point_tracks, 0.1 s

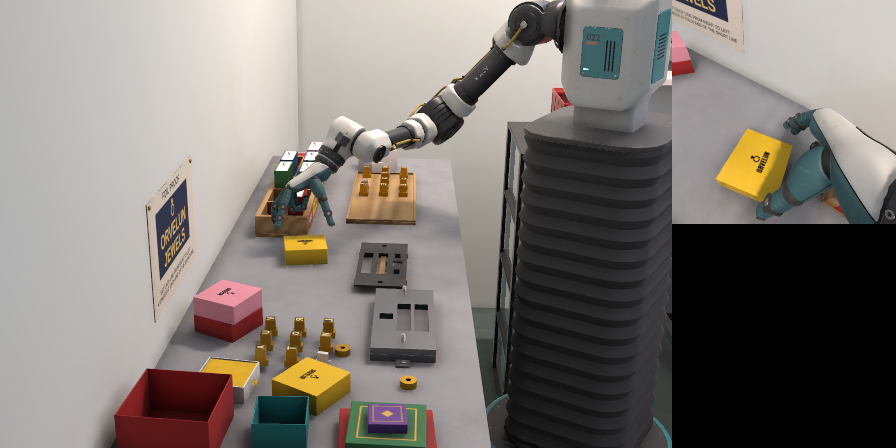R -71 -4 1986, 5 100 -9, -99 4 -10, 96, tips 15 -12 123, 24 106 124, 6 106 125, -10 40 66, -21 39 60. Base. Camera 738, 0 -94 -34
0: (300.8, 167.8, 1.996)
1: (329.2, 220.3, 1.992)
2: (277.1, 222.3, 1.980)
3: (0.015, -0.012, 0.123)
4: (0.024, 0.106, 0.124)
5: (0.006, 0.106, 0.125)
6: (-0.010, 0.040, 0.066)
7: (-0.021, 0.039, 0.060)
base: (0.000, 0.000, 0.000)

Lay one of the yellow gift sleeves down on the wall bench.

0: (300.9, 177.3, 2.003)
1: (329.2, 229.6, 1.998)
2: (277.2, 231.7, 1.987)
3: (0.015, -0.013, 0.123)
4: (0.023, 0.106, 0.124)
5: (0.006, 0.107, 0.125)
7: (-0.021, 0.040, 0.060)
